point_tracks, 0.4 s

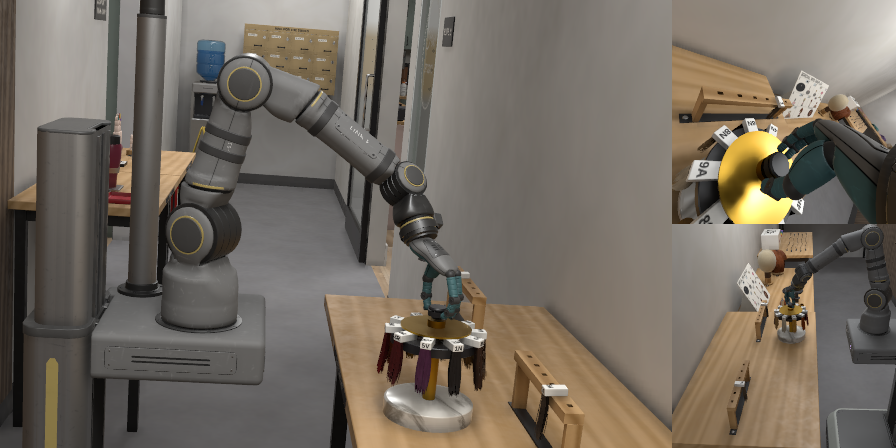R 169 139 1480, -9 98 20, 58 21 -79, 39, tips 13 13 105, 18 66 106, 3 65 105. Base. Camera 594, 8 -98 -19
0: (445.7, 236.2, 1.456)
1: (425.6, 302.1, 1.503)
2: (449.7, 312.3, 1.456)
3: (0.013, 0.013, 0.105)
4: (0.018, 0.066, 0.106)
5: (0.003, 0.065, 0.105)
base: (0.000, 0.000, 0.000)

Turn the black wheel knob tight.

0: (444.7, 235.8, 1.458)
1: (419.6, 303.9, 1.489)
2: (454.9, 309.6, 1.473)
3: (0.013, 0.014, 0.105)
